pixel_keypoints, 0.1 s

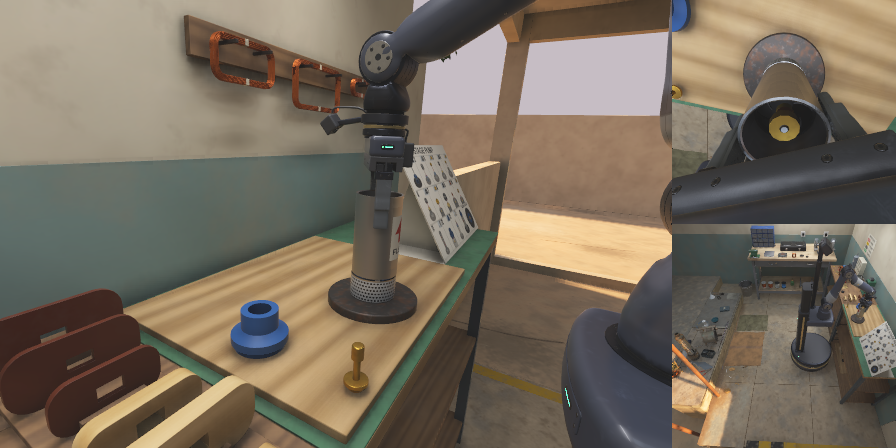R 66 -15 548, -4 97 25, 1 -25 97, 74. Base. Camera 281, 4 -97 -25

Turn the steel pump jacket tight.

R546369502536494511545476495 B500500500
